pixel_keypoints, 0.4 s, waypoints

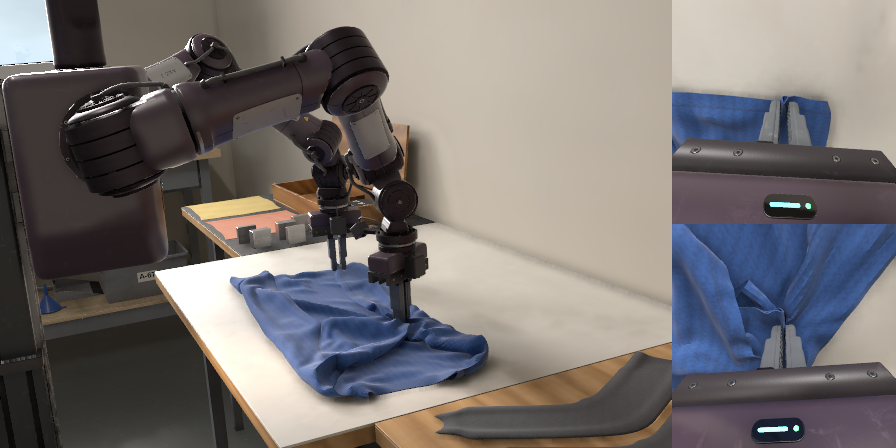R 113 159 1333, 8 97 22, 65 -22 73, 4. L 5 88 1706, 8 97 22, 98 -12 17, 9. Base. Camera 1307, -8 -97 -22

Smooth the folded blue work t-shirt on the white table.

R559536499558640498568633501 L498479500508558500497560501 B500500500
